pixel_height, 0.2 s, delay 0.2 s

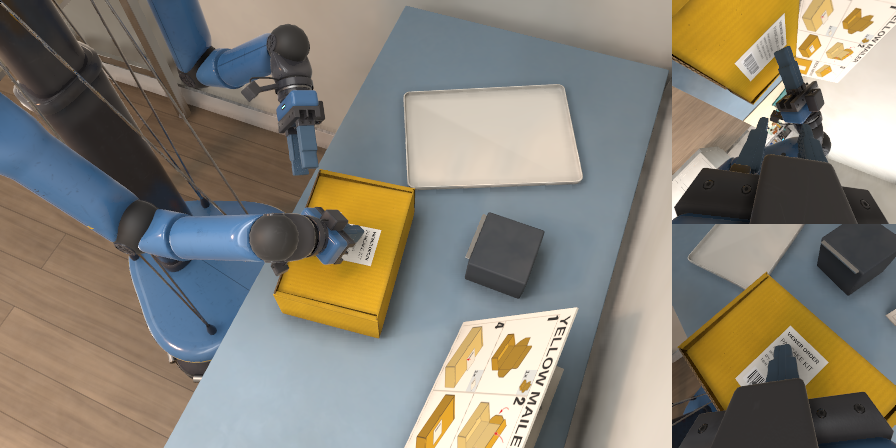R -62 992 514, 50 77 40, 62 0 -78, 0. L -142 897 606, 10 38 -92, 45 -84 -29, 40. Base. Camera 1123, -8 88 47, 100 10 0

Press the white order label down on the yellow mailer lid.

R367240114500500500500 L304164226
